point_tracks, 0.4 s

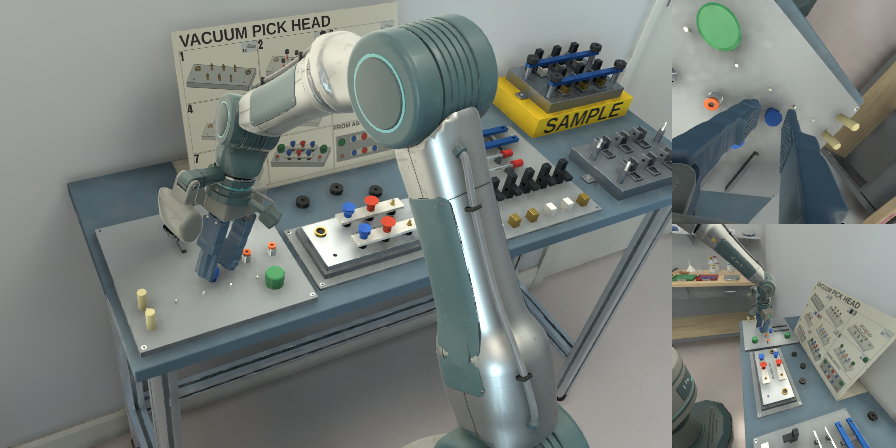R -196 69 1070, -31 84 45, -58 22 -79, 30. Camera 824, 11 -73 -67
0: (225.5, 201.2, 1.015)
1: (218.8, 263.5, 1.089)
2: (195.1, 272.3, 1.050)

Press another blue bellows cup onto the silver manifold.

0: (224.7, 206.9, 1.022)
1: (218.1, 268.3, 1.097)
2: (194.6, 277.3, 1.057)
